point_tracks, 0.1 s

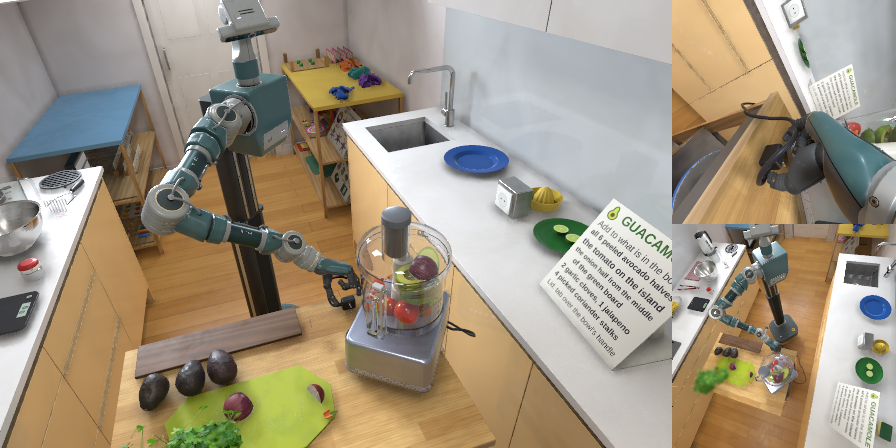R 31 203 1219, 32 93 19, 92 -35 17, 35, tips 15 12 124, 15 81 126, 6 44 74, -9 40 66, -21 40 59. Base. Camera 886, -7 -82 -56
0: (332.3, 256.2, 1.196)
1: (336.9, 298.9, 1.214)
2: (354.9, 291.4, 1.223)
3: (0.015, 0.012, 0.124)
4: (0.015, 0.081, 0.126)
5: (0.006, 0.044, 0.074)
6: (-0.009, 0.040, 0.066)
7: (-0.021, 0.040, 0.059)
base: (0.000, 0.000, 0.000)

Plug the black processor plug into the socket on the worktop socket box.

0: (333.0, 258.4, 1.197)
1: (340.4, 299.7, 1.217)
2: (353.0, 294.5, 1.223)
3: (0.015, 0.024, 0.124)
4: (0.015, 0.069, 0.126)
7: (-0.022, 0.040, 0.059)
